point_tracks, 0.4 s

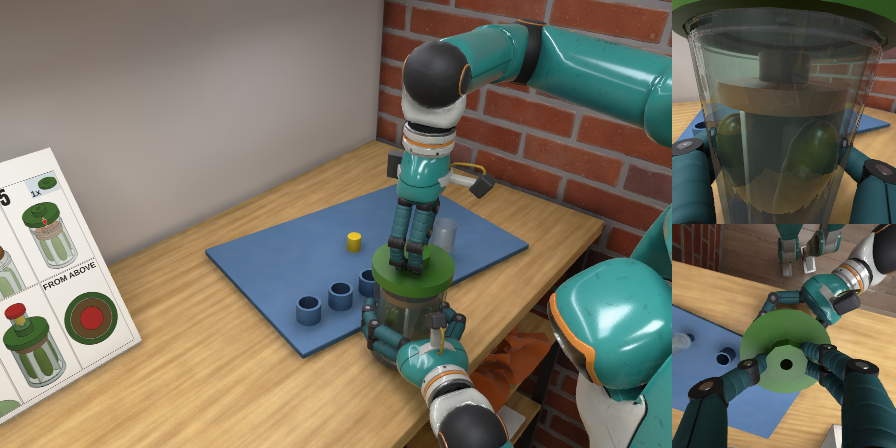R 104 36 771, -2 85 52, -42 47 -78, 32, tips 0 -23 145, 12 25 146, -12 27 146. L 99 120 845, -22 -49 84, 98 -10 19, 80, tips 0 47 144, 12 -50 147, -12 -50 146. Base. Camera 609, 2 -85 -53
0: (424.3, 167.5, 0.708)
1: (420.9, 240.6, 0.791)
2: (408.5, 260.8, 0.751)
3: (0.000, -0.023, 0.145)
4: (0.012, 0.025, 0.146)
5: (-0.012, 0.027, 0.146)
10: (434.4, 365.3, 0.744)
11: (437.1, 302.5, 0.854)
12: (370.3, 311.7, 0.835)
13: (0.000, 0.047, 0.144)
14: (0.012, -0.050, 0.147)
15: (-0.012, -0.050, 0.146)
base: (0.000, 0.000, 0.000)

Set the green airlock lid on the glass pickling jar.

0: (425.3, 168.6, 0.707)
1: (429.6, 250.2, 0.774)
2: (402.5, 253.6, 0.766)
3: (0.000, 0.013, 0.125)
4: (0.012, -0.005, 0.134)
5: (-0.012, -0.005, 0.134)
10: (434.7, 364.6, 0.742)
11: (432.4, 302.5, 0.851)
12: (375.3, 310.5, 0.835)
13: (0.000, 0.008, 0.136)
14: (0.012, -0.012, 0.141)
15: (-0.012, -0.013, 0.141)
